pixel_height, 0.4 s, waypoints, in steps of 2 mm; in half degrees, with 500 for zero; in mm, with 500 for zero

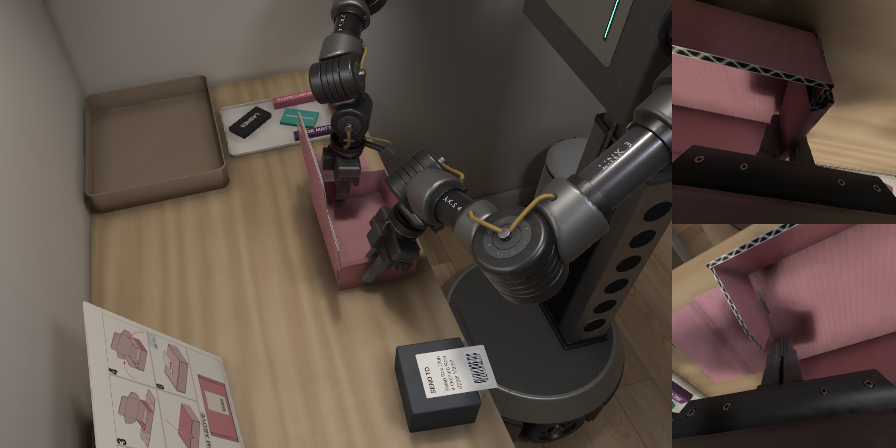R -20 932 892, -13 99 -2, 11 0 -99, 2. L 32 933 683, -48 87 -12, 23 -1 -97, 13. Camera 1770, -2 76 65, 100 3 0

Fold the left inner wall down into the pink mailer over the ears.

R339192417500500499498 L367278407501500500496
